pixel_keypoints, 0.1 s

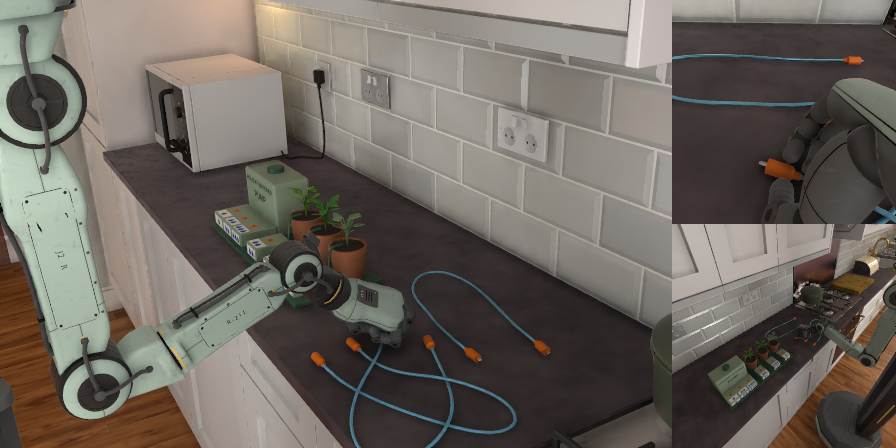R 80 196 1368, 9 64 77, 99 -2 -10, 9, tips 22 37 129, 23 76 131, 8 52 89, -13 48 80. Base. Camera 711, -6 -92 -38

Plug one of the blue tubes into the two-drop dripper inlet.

R540607502534661502553661501t500499499i500500500m500500500r500500500 B500500500
